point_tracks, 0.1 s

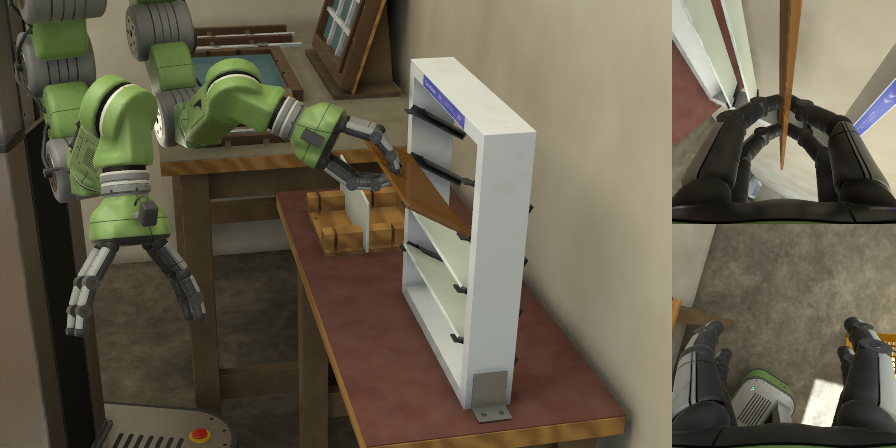R -243 114 1195, 9 100 -1, -86 7 -51, 126, tips 18 -74 147, 18 74 147, -18 74 147, -18 -74 147. L 78 -78 1411, 89 45 0, 43 -85 -29, 0, tips 19 7 146, 18 -8 147, -18 -7 146, -18 7 146. Base. Camera 1557, 0 -90 -43
0: (127.6, 218.7, 1.197)
1: (192.1, 309.7, 1.232)
2: (76.7, 323.9, 1.158)
3: (0.018, -0.074, 0.147)
4: (0.018, 0.074, 0.147)
5: (-0.018, 0.074, 0.147)
6: (-0.018, -0.074, 0.147)
10: (315.0, 131.5, 1.411)
11: (392.6, 162.9, 1.408)
12: (386.4, 175.0, 1.414)
13: (0.019, 0.007, 0.146)
14: (0.018, -0.008, 0.147)
15: (-0.018, -0.007, 0.146)
16: (-0.018, 0.007, 0.146)
base: (0.000, 0.000, 0.000)

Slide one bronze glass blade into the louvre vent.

0: (127.4, 218.6, 1.197)
1: (191.9, 309.6, 1.232)
2: (76.5, 323.8, 1.158)
10: (325.8, 136.1, 1.417)
11: (403.2, 167.0, 1.414)
12: (397.0, 179.0, 1.420)
13: (0.018, -0.016, 0.133)
14: (0.018, 0.025, 0.125)
15: (-0.018, 0.023, 0.126)
16: (-0.018, -0.025, 0.125)
